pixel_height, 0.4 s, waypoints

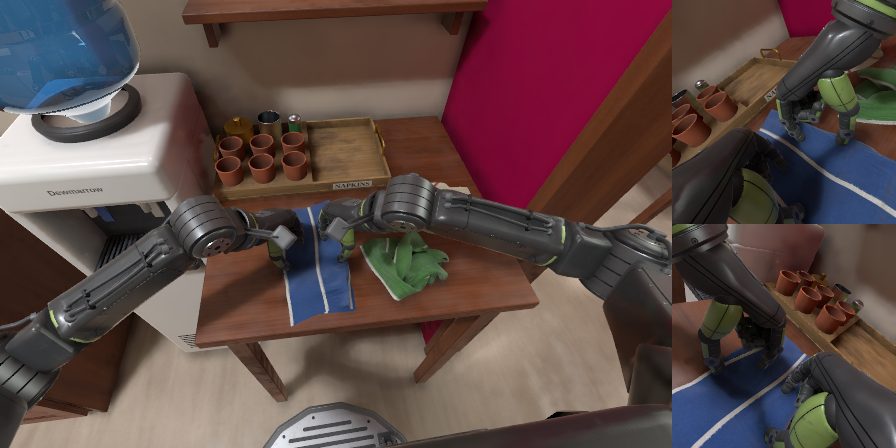R -6 511 343, -18 98 -12, -55 0 83, 27, tips 14 18 124, 15 76 125, 7 43 74, -10 40 66, -21 39 60. L -82 512 328, 21 97 -7, -32 0 -95, 27, tips 15 -18 124, 15 -76 125, 6 -44 75, -10 -40 66, -21 -39 59. Base. Head -8 52. Camera 534, 0 79 61, 100 0 0

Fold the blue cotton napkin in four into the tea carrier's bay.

R331247015500500500499t500500500i500499500m500500500r500500500l500500500 L293254014500500500499t500500500i500500499r500500499l500500500 B500500500 E500500
